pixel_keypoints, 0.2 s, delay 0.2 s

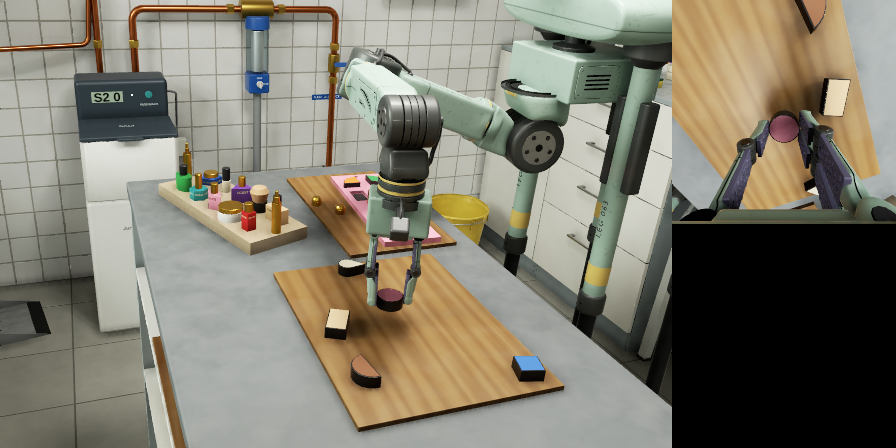R 78 92 980, -6 91 41, -99 -9 5, 37. Base. Camera 545, 5 -91 -41

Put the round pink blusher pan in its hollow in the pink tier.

R560435591568544587539540586 B500500500
